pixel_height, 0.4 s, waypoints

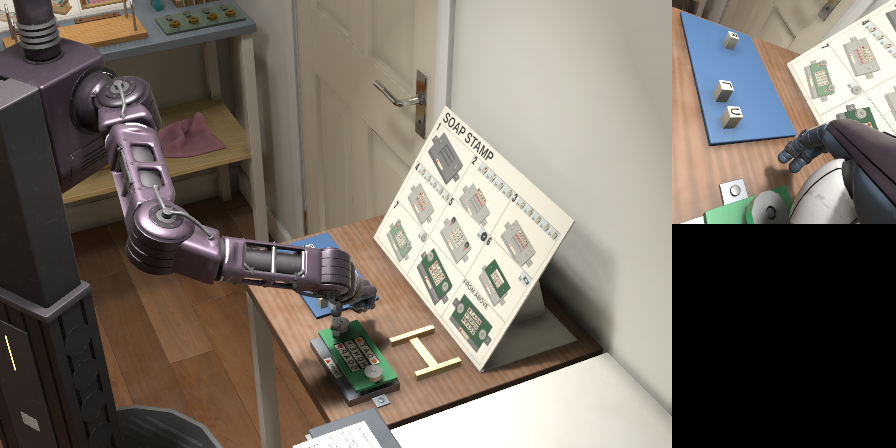R -10 1094 1287, -5 100 2, 44 0 90, 64, tips 13 1 105, 20 78 105, 5 78 105, -8 34 55, -18 33 50. Base. Camera 1140, -1 57 82, 100 3 0

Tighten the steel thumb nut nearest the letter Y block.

R343309046498500495491t500502500i501501499m500500500r500500500l500500500 B500500500
